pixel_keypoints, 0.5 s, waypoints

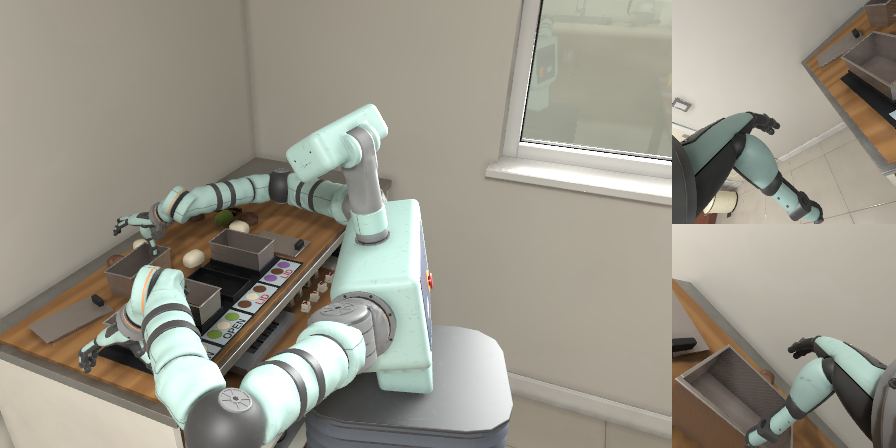R -516 51 1446, -31 77 55, -88 -46 15, 81, tips 12 -20 98, 18 98 99, 3 99 100. L -363 247 959, 0 88 47, 99 6 -13, 81, tips 13 20 98, 17 -98 99, 3 -99 100. Base. Camera 849, -1 -88 -47

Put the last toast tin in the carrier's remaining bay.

R309510523320576522289548521t500500500i500501500m500500500 L275630500t500501500i500500499m500500500 B500500500
